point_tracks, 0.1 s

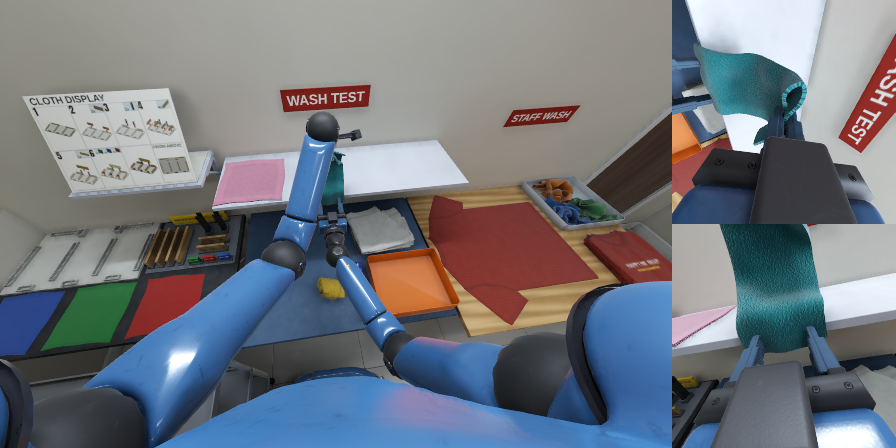R -25 -79 841, -13 -81 57, 99 -10 8, 62. L -32 -236 744, -1 -7 100, 0 -100 -7, 7. Base. Head -6 52. Camera 1761, 0 -62 -79
0: (332.4, 228.4, 0.773)
1: (317.5, 203.1, 0.838)
2: (339.2, 201.0, 0.845)
10: (323.9, 141.3, 0.624)
11: (325.4, 147.9, 0.743)
12: (325.5, 156.2, 0.745)
base: (0.000, 0.000, 0.000)
head: (-0.106, 0.906)

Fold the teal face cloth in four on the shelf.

0: (332.3, 228.2, 0.774)
1: (317.5, 202.9, 0.839)
2: (339.1, 200.8, 0.846)
10: (323.7, 142.8, 0.643)
11: (325.3, 150.0, 0.762)
12: (325.3, 156.2, 0.763)
head: (-0.105, 0.908)
